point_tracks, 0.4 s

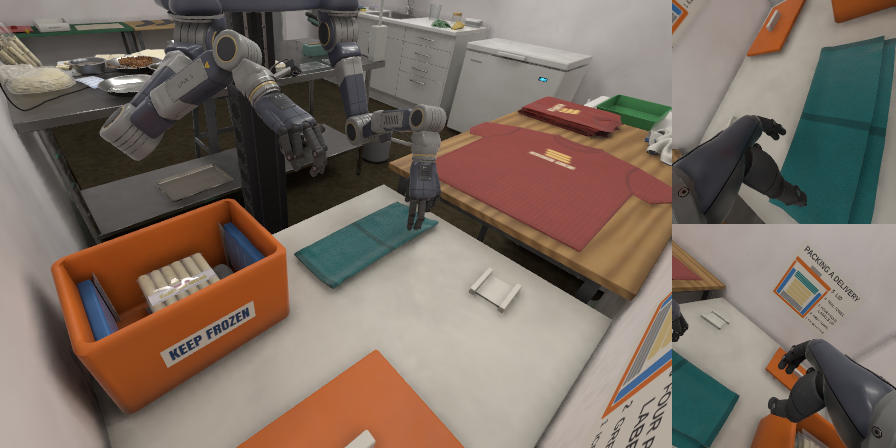R -57 -111 640, 15 88 45, 71 22 -67, 45, tips 15 17 125, 23 77 125, 6 77 125, -10 40 66, -21 39 60. L 200 -33 894, -4 69 73, 2 -73 69, 90, tips 15 6 125, 24 -99 126, 6 -99 126, -10 -40 66, -22 -40 59. Base. Camera 597, 5 -78 -62
0: (291.7, 99.4, 0.586)
1: (294.4, 163.2, 0.662)
2: (316.3, 166.7, 0.618)
3: (0.015, 0.017, 0.125)
4: (0.023, 0.077, 0.125)
5: (0.006, 0.077, 0.125)
6: (-0.010, 0.040, 0.066)
7: (-0.021, 0.039, 0.060)
10: (419.6, 175.0, 0.807)
11: (406.9, 196.6, 0.932)
12: (412.5, 225.6, 0.856)
13: (0.015, 0.006, 0.125)
14: (0.024, -0.099, 0.126)
15: (0.006, -0.099, 0.126)
16: (-0.010, -0.040, 0.066)
17: (-0.022, -0.040, 0.059)
base: (0.000, 0.000, 0.000)

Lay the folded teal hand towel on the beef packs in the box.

0: (286.3, 98.0, 0.591)
1: (290.6, 161.9, 0.665)
2: (312.0, 164.6, 0.621)
3: (0.015, 0.016, 0.124)
4: (0.024, 0.076, 0.126)
10: (405.5, 174.1, 0.803)
11: (401.5, 199.0, 0.924)
12: (394.3, 225.1, 0.847)
13: (0.015, 0.005, 0.125)
14: (0.024, -0.100, 0.125)
16: (-0.010, -0.040, 0.067)
17: (-0.021, -0.040, 0.059)
